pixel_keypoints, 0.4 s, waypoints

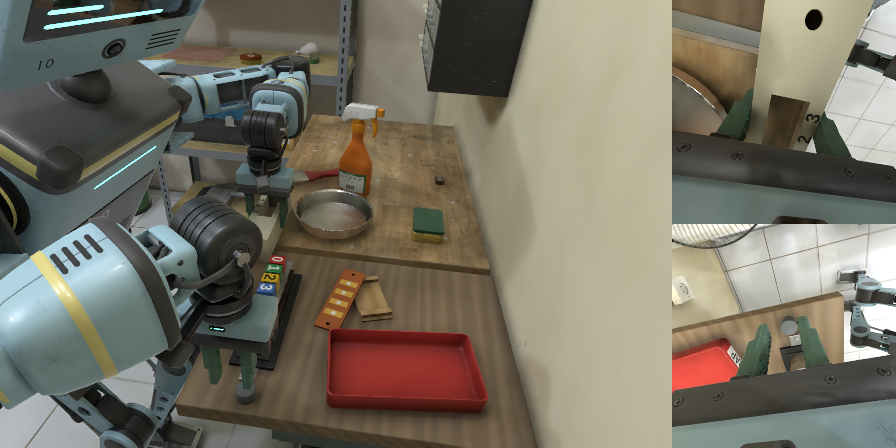R -131 189 551, -5 84 54, -99 -11 8, 31. L -151 -10 966, -4 84 55, -99 -11 9, 58. Base. Camera 563, 4 -84 -55

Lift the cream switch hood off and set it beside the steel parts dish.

R388618500415727500376718500 L429424505416495504446499504 B500500500
